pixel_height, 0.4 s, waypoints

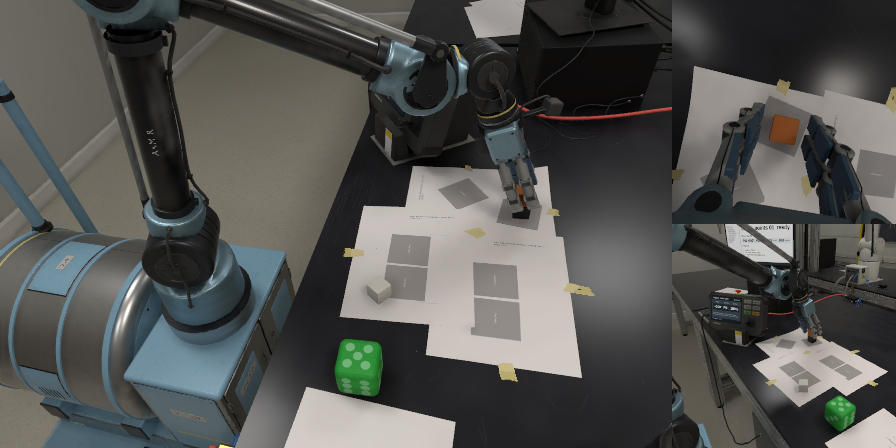R 278 585 681, 35 93 -9, -23 0 -97, 55. Camera 646, -8 68 73, 99 12 0

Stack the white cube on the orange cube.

R512173105500502500506
